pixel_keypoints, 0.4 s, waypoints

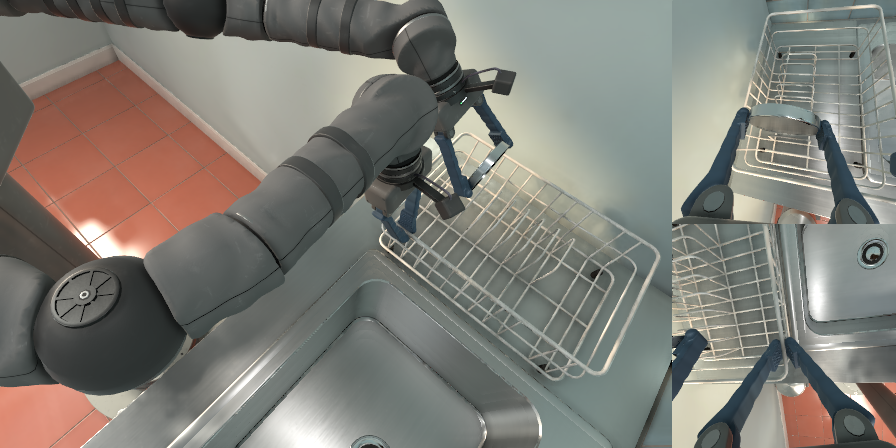R 112 9 634, 19 54 82, -66 69 -30, 4. L 257 -103 666, 56 63 54, -65 73 -19, 106. Camera 664, 7 -51 -86

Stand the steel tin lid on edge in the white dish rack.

R562440499569501499562512501 L612349542620457541655395535
